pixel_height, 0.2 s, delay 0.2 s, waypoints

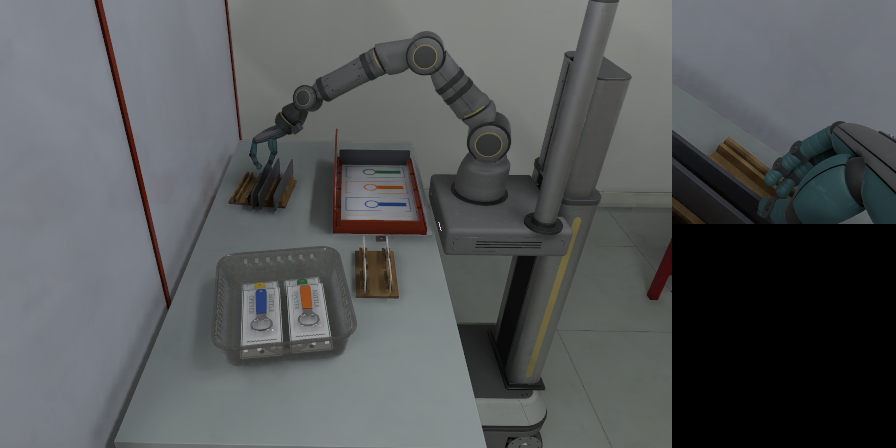R -193 644 1252, -9 98 -19, -99 -7 14, 9, tips 13 29 104, 20 50 106, 6 50 105. Base. Camera 731, 0 55 83, 100 0 0

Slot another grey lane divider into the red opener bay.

R260173059500499500501t500500500i500500500m500501500 B500500500
